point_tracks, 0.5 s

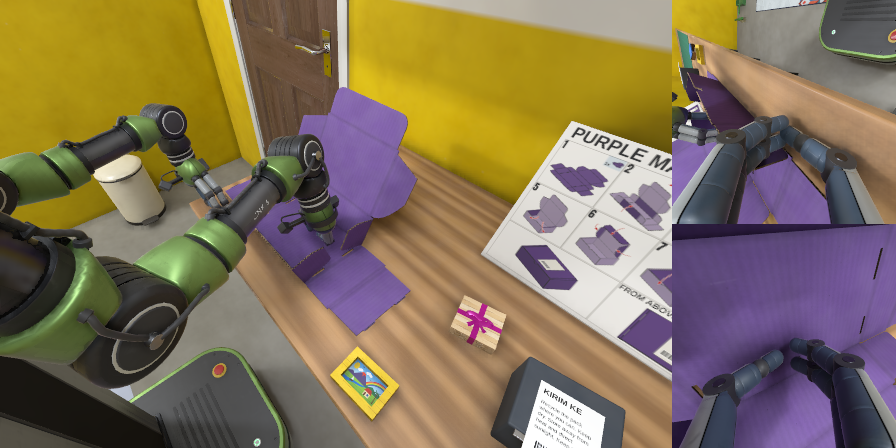R -43 14 732, -6 33 94, -55 -80 24, 7, tips 0 -9 143, 12 14 147, -12 14 147. L -293 -38 793, 58 80 13, -48 22 85, 0, tips 0 4 144, 12 -3 146, -12 -4 146. Base. Camera 1371, -3 -70 -71
0: (317.1, 210.1, 0.619)
1: (319.9, 233.3, 0.729)
2: (313.8, 224.3, 0.735)
3: (0.000, -0.009, 0.143)
4: (0.012, 0.014, 0.147)
5: (-0.012, 0.014, 0.147)
10: (189.5, 169.3, 0.777)
11: (219.2, 209.1, 0.801)
12: (220.6, 207.1, 0.784)
13: (0.000, 0.004, 0.144)
14: (0.012, -0.003, 0.146)
15: (-0.012, -0.004, 0.146)
base: (0.000, 0.000, 0.000)

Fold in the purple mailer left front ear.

0: (317.0, 213.0, 0.625)
1: (321.8, 239.3, 0.733)
2: (311.0, 223.0, 0.744)
3: (0.000, -0.030, 0.150)
4: (0.012, 0.014, 0.146)
5: (-0.012, 0.014, 0.146)
10: (219.2, 156.4, 0.793)
11: (245.3, 197.2, 0.814)
12: (246.8, 195.1, 0.796)
13: (0.000, 0.005, 0.144)
14: (0.012, -0.003, 0.145)
